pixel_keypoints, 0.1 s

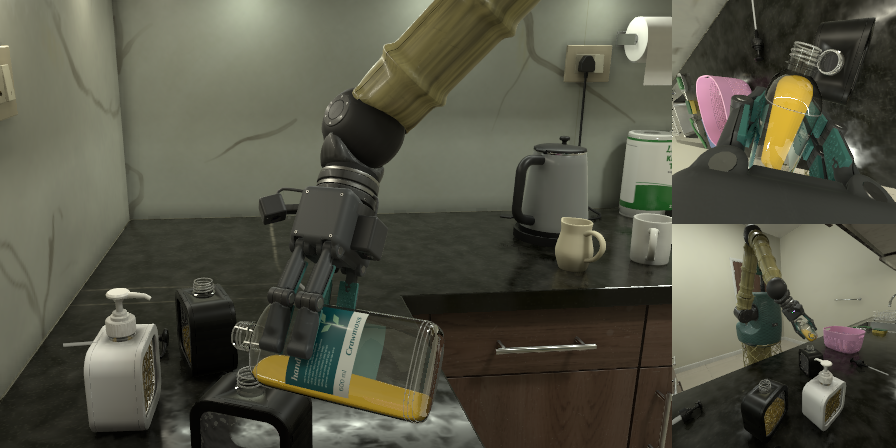R -29 113 629, -25 93 -29, 41 37 83, 53. Camera 455, 0 -96 -27

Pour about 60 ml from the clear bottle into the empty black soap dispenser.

R499504508457667512488689497
